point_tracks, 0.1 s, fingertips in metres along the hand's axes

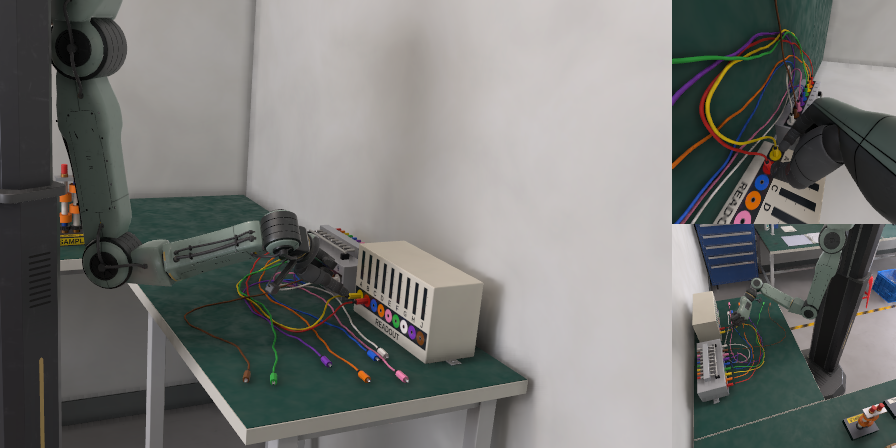R 2 137 1754, 73 55 42, -39 -17 90, 10, tips 20 36 149, 21 77 150, 8 53 89, -13 48 80. Base. Camera 663, 8 -96 -26
0: (294.3, 257.1, 1.704)
1: (338.9, 288.3, 1.740)
2: (333.4, 285.1, 1.767)
3 thumb: (0.020, 0.036, 0.149)
4 index: (0.021, 0.077, 0.150)
5 middle: (0.008, 0.053, 0.089)
6 ring: (-0.013, 0.048, 0.080)
base: (0.000, 0.000, 0.000)

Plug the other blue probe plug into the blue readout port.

0: (302.8, 264.5, 1.657)
1: (349.2, 297.8, 1.684)
2: (345.5, 293.7, 1.711)
4 index: (0.021, 0.075, 0.150)
6 ring: (-0.014, 0.048, 0.080)
